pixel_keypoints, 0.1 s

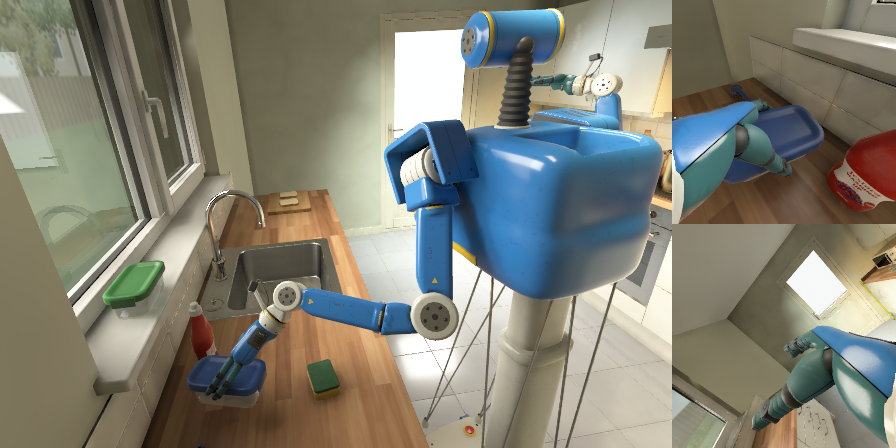R 689 -502 1265, -97 -5 22, 22 -39 89, 96, tips 15 -12 123, 21 106 124, 4 106 125. L -255 330 857, -58 60 55, 25 -51 82, 93, tips -1 -29 125, 23 -137 101, 4 -137 105. Base. Camera 737, -5 -92 -39

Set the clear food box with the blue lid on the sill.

R731284500 L414661488401670483381719496t503482498i499508506m500506504 B500500500
